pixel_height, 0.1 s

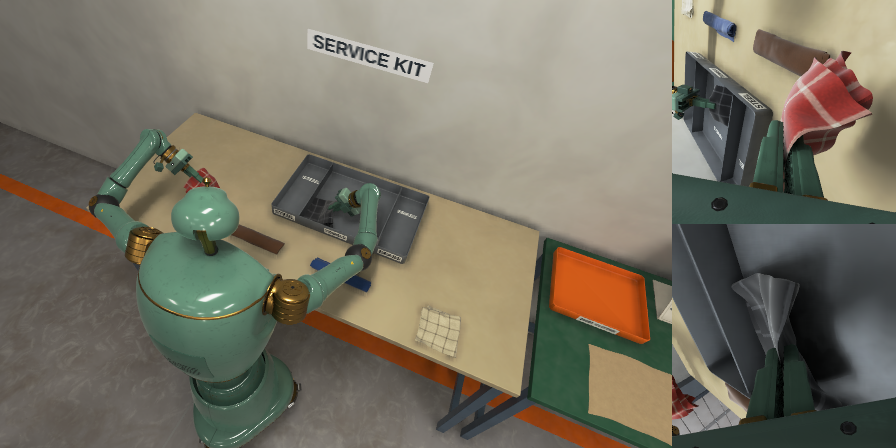R 65 1224 1053, -66 72 23, 66 70 -28, 3. L -452 1083 1046, 71 65 -27, -61 76 23, 4. Base. Camera 1287, 5 78 62, 100 -7 0

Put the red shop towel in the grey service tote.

R333210049501500501497 L198179204500500500496 B500500500
